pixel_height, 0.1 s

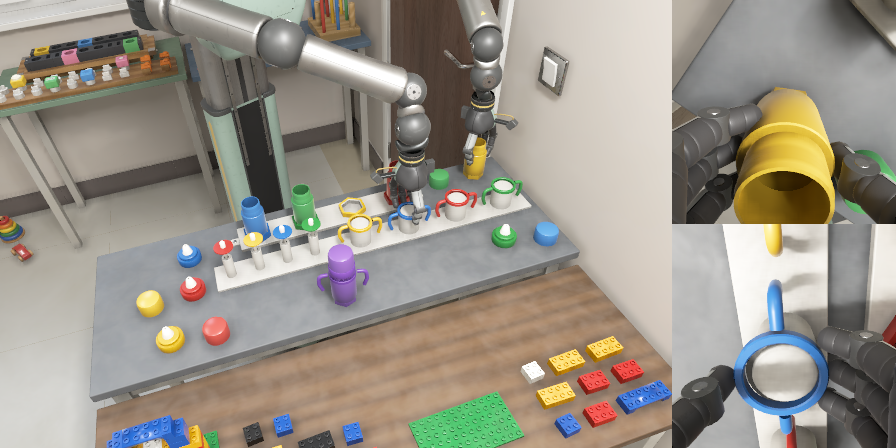R 119 859 968, -1 100 0, -29 0 96, 58, tips 0 -41 145, 23 30 146, 0 36 147, -23 29 146. L 324 860 1182, 0 100 -1, -60 -1 -80, 49, tips 0 35 144, 23 -23 145, 0 -32 147, -23 -22 145. Base. Camera 933, -5 68 73, 100 7 0

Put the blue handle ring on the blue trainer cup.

R408207074500500500481t500544483i500478494m500474494r500479494 L475152073500500500485t500454478i500524491m500534489r500524491 B500500500
